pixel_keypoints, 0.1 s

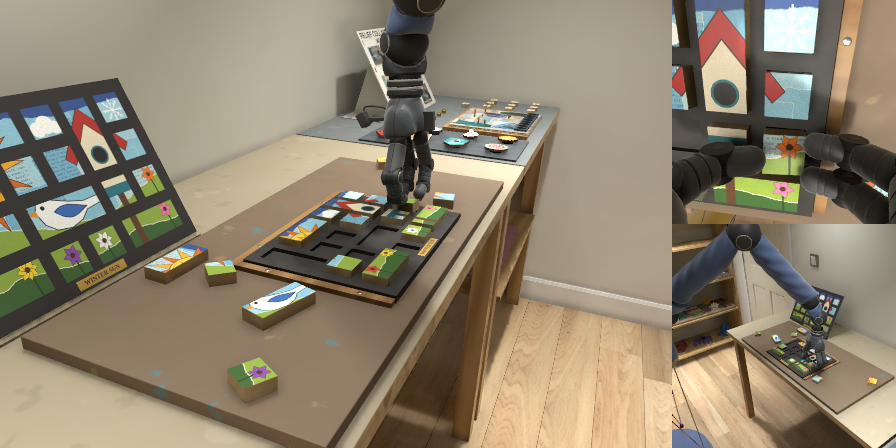R 122 -40 1019, 4 97 25, 43 -24 87, 29, tips 0 -27 158, 15 25 160, -15 25 160. Base. Camera 1190, 3 -93 -38

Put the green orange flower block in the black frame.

R570361500565469509571462496t500505498i500496499m500496499 B500500500
